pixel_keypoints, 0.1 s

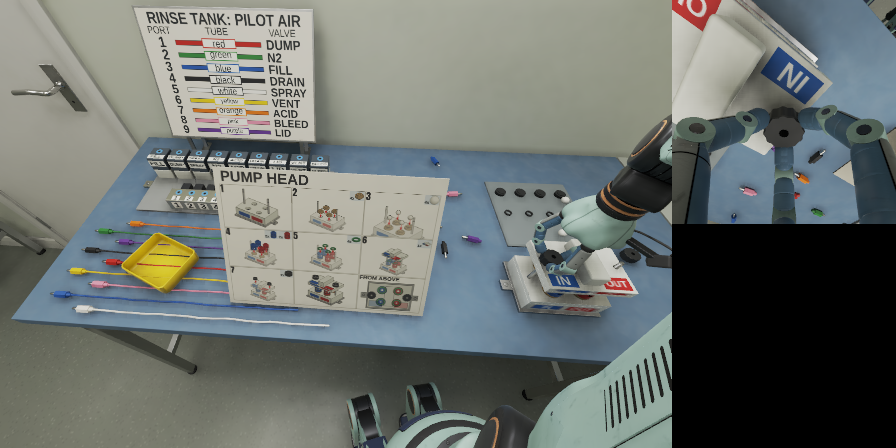R 419 63 544, -1 60 80, -100 4 -4, 29, tips 0 -23 145, 19 11 146, -20 11 146. Base. Head -10 53. Camera 610, 0 -60 -80

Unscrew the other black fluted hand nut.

R763490497722542505709552492t500508497i488492494m512493494 B500500500
